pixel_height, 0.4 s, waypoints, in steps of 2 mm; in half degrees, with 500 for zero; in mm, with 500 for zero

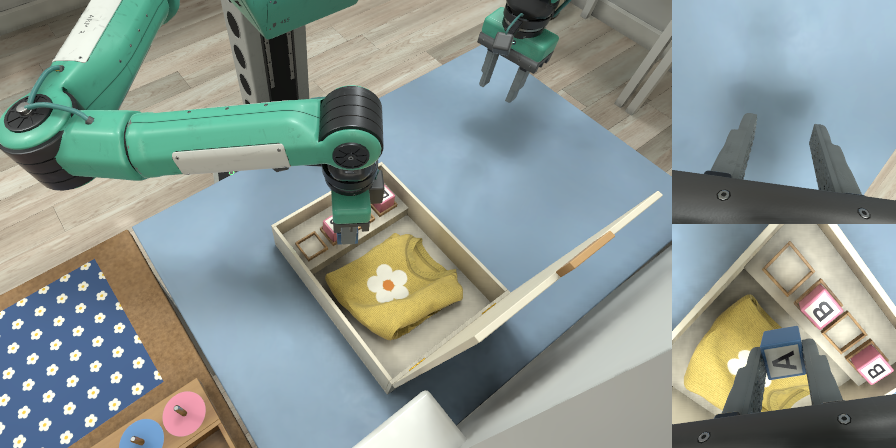R 21 593 367, 1 100 0, -5 0 100, 31. L 295 572 647, 0 100 0, -70 0 71, 46. Camera 1474, 1 85 53, 100 -1 0

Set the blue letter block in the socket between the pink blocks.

R355199436500455500495 L498085451
